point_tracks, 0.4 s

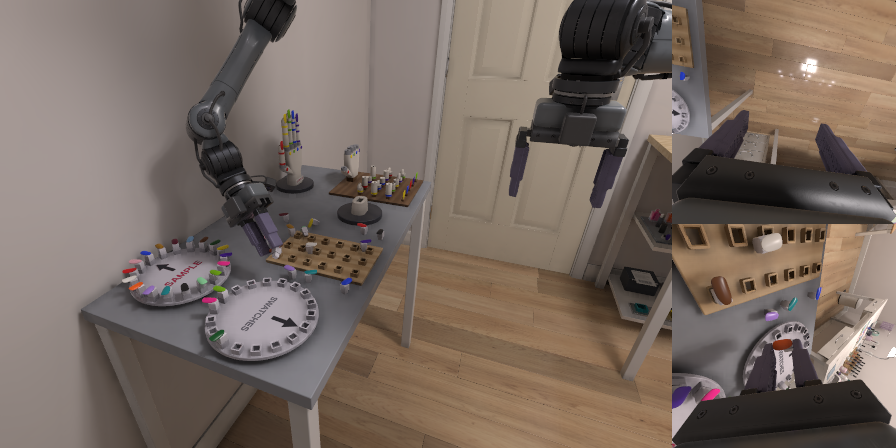R -136 44 754, 50 86 -11, 73 -49 -48, 25. L 312 -47 528, 2 88 47, 92 17 -36, 94. Base. Camera 477, -2 -88 -47
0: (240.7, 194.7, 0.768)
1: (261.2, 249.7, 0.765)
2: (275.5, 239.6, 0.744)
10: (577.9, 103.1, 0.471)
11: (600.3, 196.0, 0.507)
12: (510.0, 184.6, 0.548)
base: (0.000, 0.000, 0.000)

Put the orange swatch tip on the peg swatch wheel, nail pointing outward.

0: (244.9, 199.3, 0.752)
1: (274.9, 250.3, 0.751)
2: (276.0, 248.3, 0.732)
10: (578.2, 103.3, 0.471)
11: (600.6, 196.1, 0.507)
12: (510.2, 184.8, 0.548)
